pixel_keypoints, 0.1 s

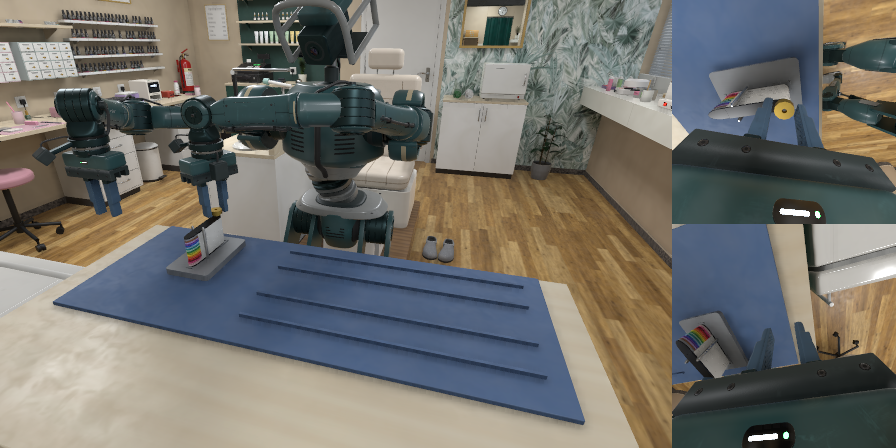R -478 -31 800, 0 91 42, -96 -12 26, 30. L -268 -34 850, 0 90 43, 63 -34 70, 32. Base. Camera 442, 0 -90 -43

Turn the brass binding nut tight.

R257392500 L372397500383473487376478513 B500500500
